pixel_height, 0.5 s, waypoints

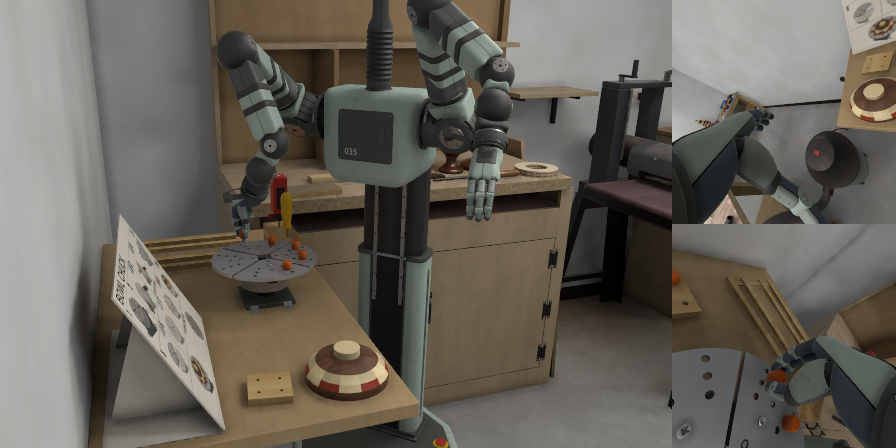R -229 510 1462, -1 100 0, -49 0 87, 13, tips 13 25 104, 20 49 105, 5 51 105, -8 36 47. L 259 336 1089, 1 100 0, 28 0 96, 81, tips 13 31 88, 18 -110 90, 4 -111 90, -11 -111 88. Base. Camera 654, 0 32 95, 100 -1 0

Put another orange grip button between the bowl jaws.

R242233139500500500487t500516495i499493498m500491496r500500500 L475210318500500500500t500500500i500500500m500501500r500500500 B500500500
